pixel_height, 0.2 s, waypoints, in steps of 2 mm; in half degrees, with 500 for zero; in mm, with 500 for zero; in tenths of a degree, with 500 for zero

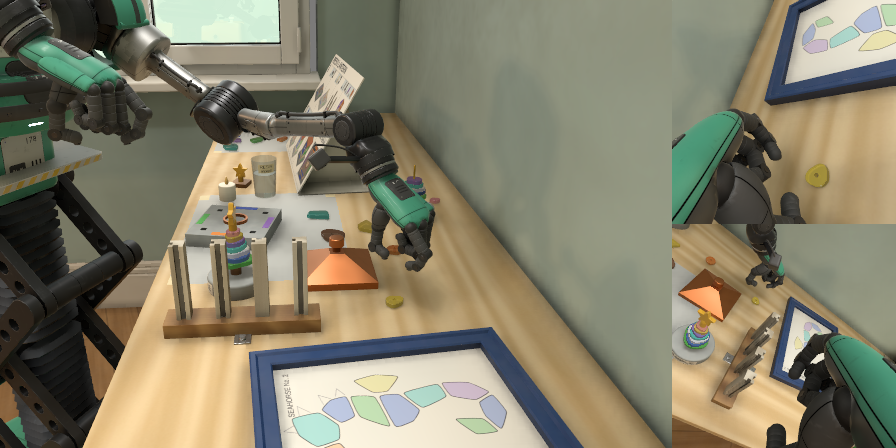R -290 196 695, -1 100 0, 100 1 1, 30, tips 16 16 107, 16 78 108, 6 44 74, -10 40 66, -22 39 59. L 96 410 789, -1 100 1, -70 -1 72, 21, tips 17 -22 106, 17 -72 108, 6 -43 74, -10 -40 66, -21 -39 59. Base. Camera 1268, 0 40 92, 100 0 0

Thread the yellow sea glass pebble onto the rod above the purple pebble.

R101146536t500499500i500500500m500500499r500500500l500500500 L395280418500500500501t500500500i500500500m500500500r499500500l500500500 B500500500
